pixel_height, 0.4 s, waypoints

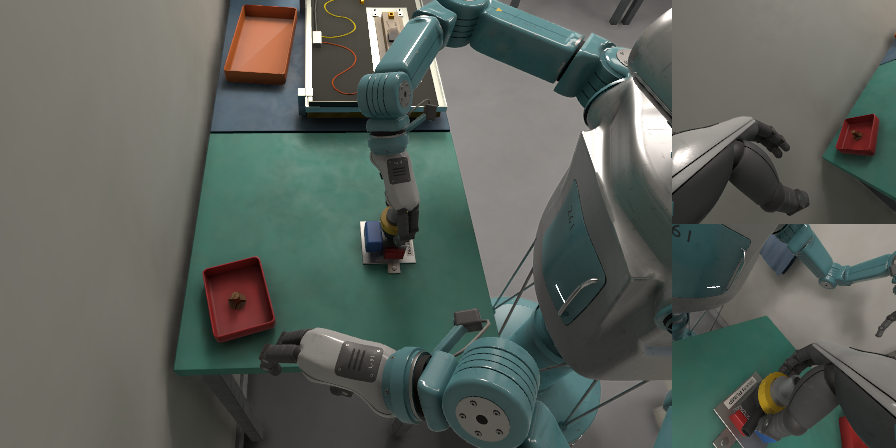R 126 683 462, 0 100 0, 21 0 -98, 63, tips 15 8 125, 24 86 125, 6 86 125. L -16 539 148, -34 94 4, 89 34 -29, 60, tips 15 -9 124, 24 -84 125, 6 -84 125. Base. Camera 767, 2 84 55, 100 -3 0

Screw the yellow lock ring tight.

R395218084500489500497t500502500i500497500m500497500 L308373228t500500500i500500500m500501500 B500500500
